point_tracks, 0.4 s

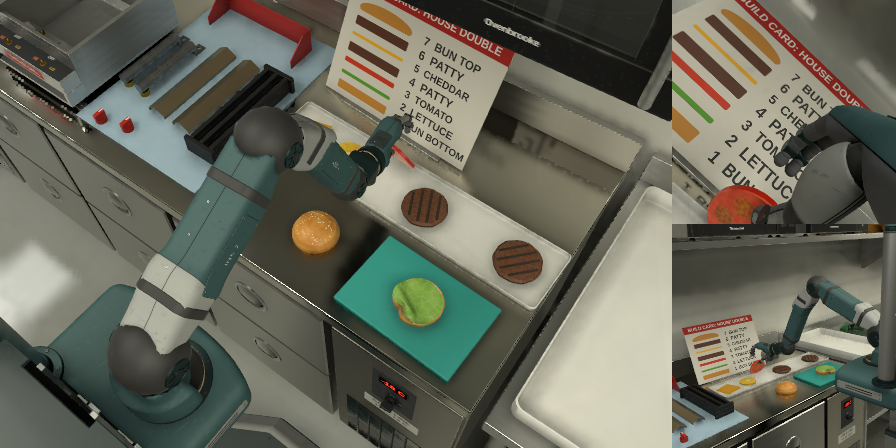R 132 -184 1444, 37 2 93, 44 -89 -15, 42, tips 15 19 125, 21 76 125, 4 76 125. Base. Camera 1207, -3 -55 -84
0: (378.8, 130.8, 1.332)
1: (389.1, 151.8, 1.449)
2: (401.9, 126.0, 1.439)
3: (0.015, 0.019, 0.125)
4: (0.021, 0.076, 0.125)
5: (0.004, 0.076, 0.125)
base: (0.000, 0.000, 0.000)

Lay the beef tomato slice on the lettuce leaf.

0: (383.9, 126.3, 1.343)
1: (391.6, 150.5, 1.457)
2: (401.8, 131.9, 1.455)
3: (0.015, 0.027, 0.125)
4: (0.021, 0.067, 0.125)
5: (0.004, 0.068, 0.125)
